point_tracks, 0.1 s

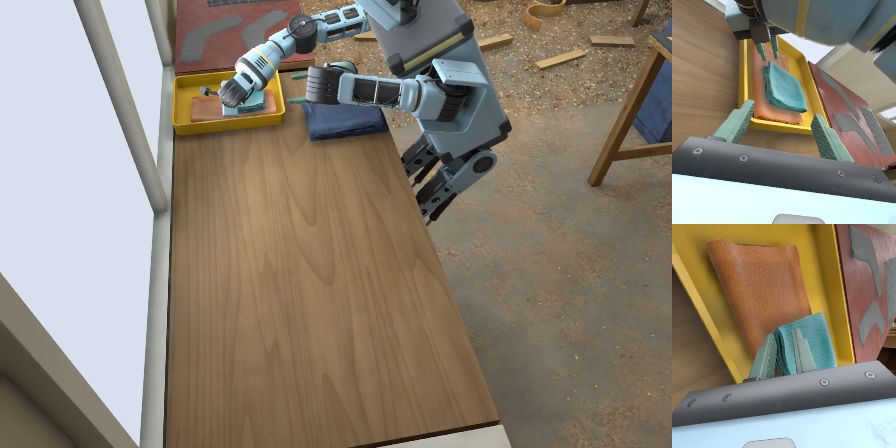R -379 -415 1867, -29 -5 96, -4 -100 -6, 22. L -143 -453 1809, -88 1 48, 12 -96 24, 77. Base. Camera 1198, 0 -66 -75
0: (229.3, 97.1, 1.752)
1: (226.2, 109.4, 1.868)
2: (225.5, 97.1, 1.866)
10: (323.2, 83.4, 1.751)
11: (294.4, 75.2, 1.820)
12: (290.3, 101.2, 1.797)
base: (0.000, 0.000, 0.000)

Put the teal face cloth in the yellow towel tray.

0: (228.8, 92.0, 1.746)
1: (226.4, 108.3, 1.861)
2: (225.7, 93.5, 1.862)
base: (0.000, 0.000, -0.001)
